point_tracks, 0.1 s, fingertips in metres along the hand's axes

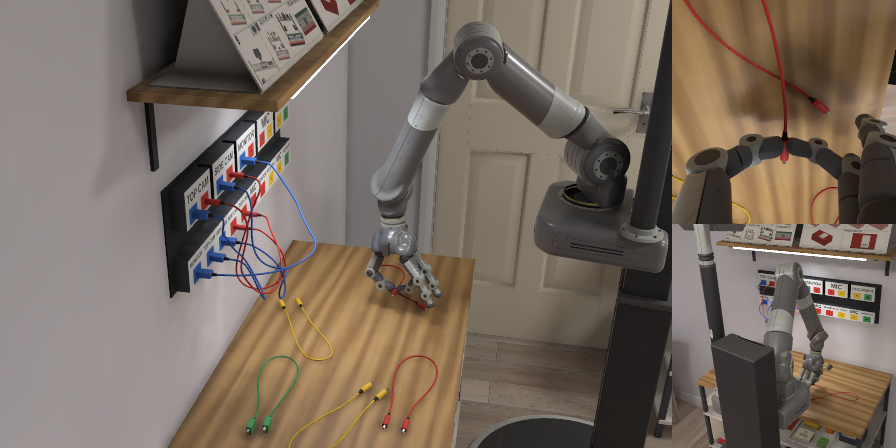R 151 171 2036, 6 94 33, 92 8 -39, 3, tips 0 -13 156, 30 101 174, 0 13 159, -30 99 175. Base. Camera 1852, 1 -91 -42
0: (393.1, 246.2, 1.997)
1: (390.4, 290.0, 2.040)
2: (398.9, 291.0, 2.032)
3 thumb: (0.000, -0.013, 0.156)
4 index: (0.030, 0.101, 0.174)
5 middle: (0.000, 0.013, 0.159)
6 ring: (-0.030, 0.099, 0.175)
base: (0.000, 0.000, 0.000)

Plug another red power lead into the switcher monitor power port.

0: (392.8, 245.6, 1.996)
1: (390.7, 289.4, 2.039)
2: (398.2, 290.3, 2.032)
3 thumb: (0.000, 0.004, 0.146)
5 middle: (0.000, -0.015, 0.141)
6 ring: (-0.030, 0.098, 0.175)
